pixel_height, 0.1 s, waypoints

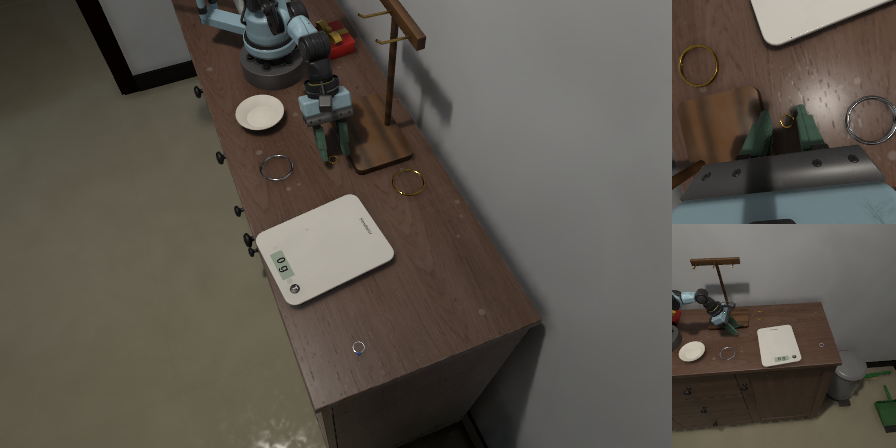R -28 820 716, 14 90 -41, -95 1 -31, 36. Camera 853, -3 84 55, 100 3 0

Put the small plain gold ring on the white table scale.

R334155021
